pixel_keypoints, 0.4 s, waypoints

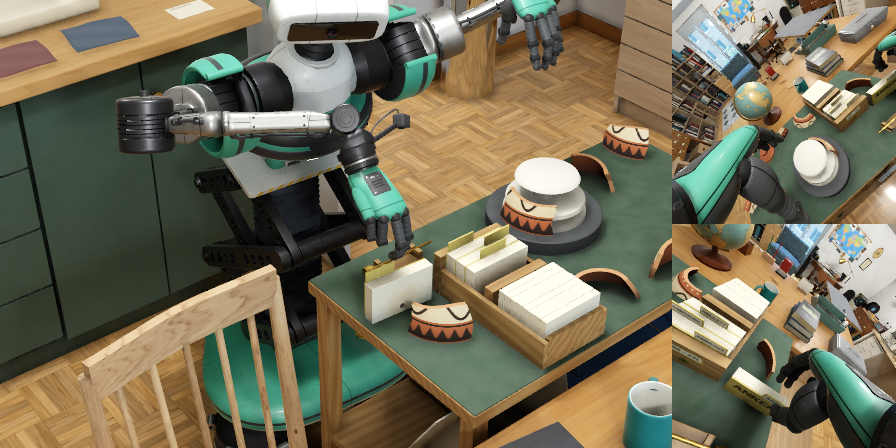R 88 34 1874, 3 82 57, 54 47 -70, 30, tips 15 24 124, 24 69 125, 6 70 125, -10 40 66, -22 40 59. L 335 -315 2033, 2 82 57, -46 -50 73, 96, tips 15 12 123, 21 -106 124, 4 -106 125, -13 -107 122, -28 -104 102. Base. Camera 1235, -2 -82 -57

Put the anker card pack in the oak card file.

R549446502540523503558546501t500500500i500500500m500500500r500500500l501499501 L688150500 B500500500
